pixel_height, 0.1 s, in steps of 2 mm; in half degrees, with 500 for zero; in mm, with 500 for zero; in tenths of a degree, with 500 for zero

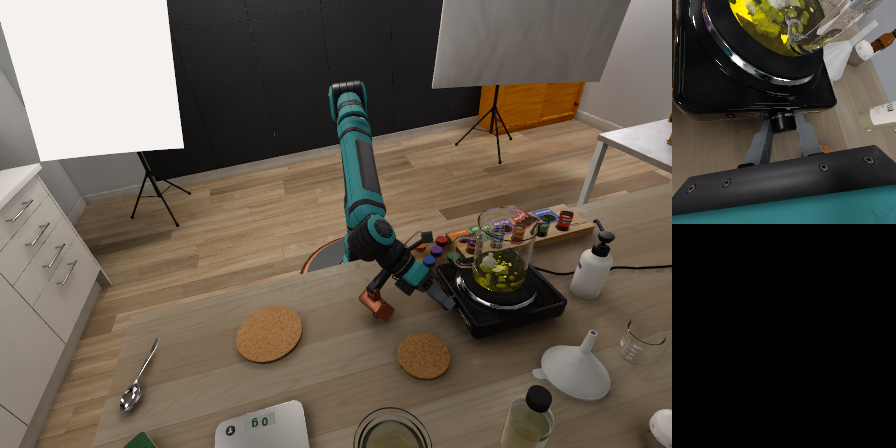R 174 654 558, 68 65 -33, 18 -59 -79, 31. Base. Camera 1603, -7 59 81, 99 12 0

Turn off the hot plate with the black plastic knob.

R444301474500500500469 B500500500
